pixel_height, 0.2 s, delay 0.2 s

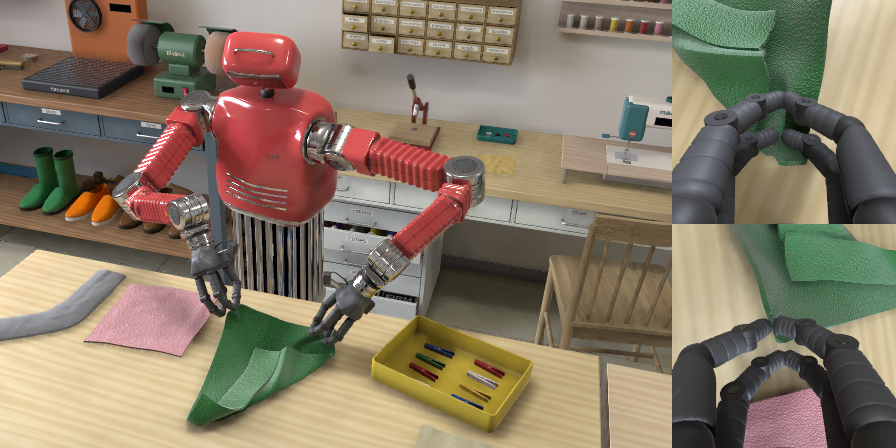R -231 988 1363, 37 82 -44, -41 -27 -87, 0, tips 17 -18 145, 18 -1 144, -18 4 147, -18 -5 148. L -16 1015 1313, -61 80 -4, -1 4 100, 0, tips 18 4 146, 18 -5 147, -18 -12 144, -18 5 143. Camera 1074, 1 49 87, 100 -2 0

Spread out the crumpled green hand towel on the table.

R227298105501501499499t501525487i500467474m500460469r500541468 L321324080498507499500t500472481i500542468m500532480r500470480
